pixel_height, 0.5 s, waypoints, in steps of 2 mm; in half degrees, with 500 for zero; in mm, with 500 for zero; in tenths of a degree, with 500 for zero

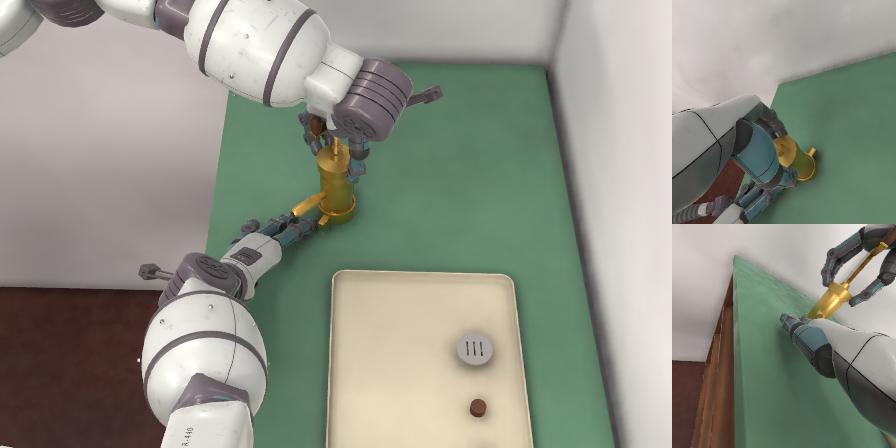R -113 1175 830, 10 98 17, 53 -20 83, 35, tips 73 128 92, 37 177 120, 6 190 126. L 11 1011 964, 0 100 0, 53 0 -85, 58, tips 21 -19 153, 30 -96 154, 6 -98 154. Base. Camera 1937, 0 77 63, 100 -1 0

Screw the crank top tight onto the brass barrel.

R259289379497500502497t500500500i500500500m500494506 L339159460500503500480t502471495i500520497m501511498 B500500500
